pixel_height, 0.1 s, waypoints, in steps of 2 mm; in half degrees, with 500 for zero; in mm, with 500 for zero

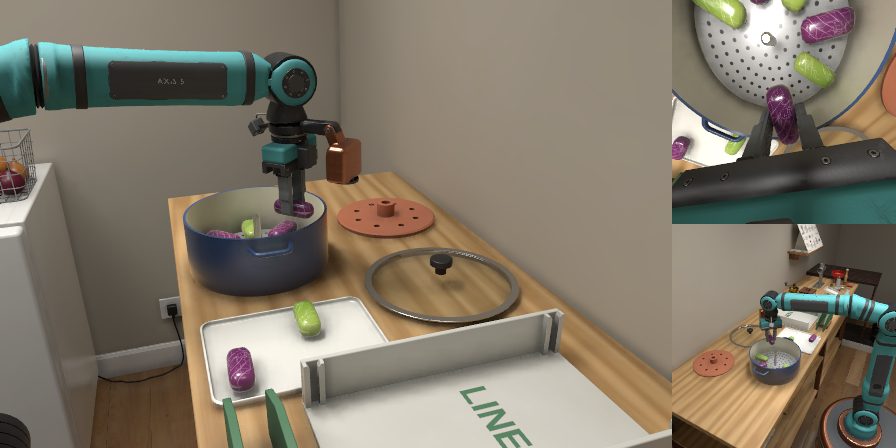R -86 381 985, 0 100 0, 47 0 88, 30. Camera 1381, -1 39 92, 100 2 0

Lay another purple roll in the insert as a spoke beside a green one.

R295244460500500500499
